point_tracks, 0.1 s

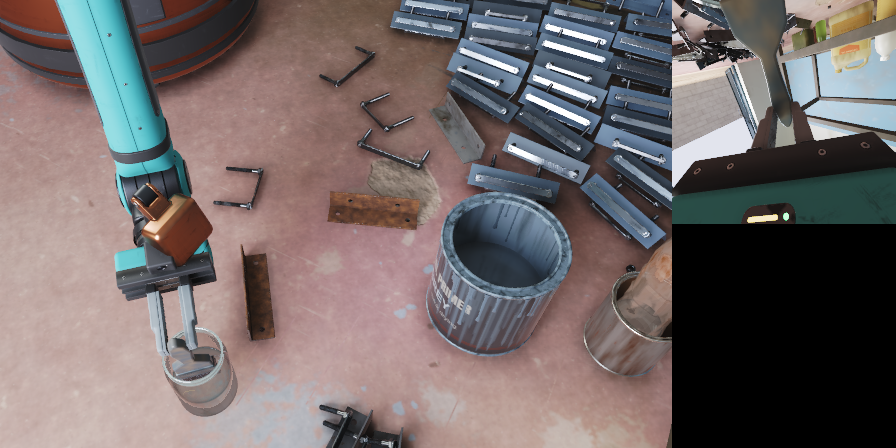R -184 135 689, 26 85 -47, 97 -21 15, 21. Camera 872, 0 -59 -80
0: (163.2, 249.6, 0.745)
1: (157.9, 343.8, 0.686)
2: (193.7, 335.3, 0.692)

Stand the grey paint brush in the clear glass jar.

0: (168.9, 262.8, 0.768)
1: (173.4, 353.6, 0.712)
2: (190.7, 349.4, 0.715)
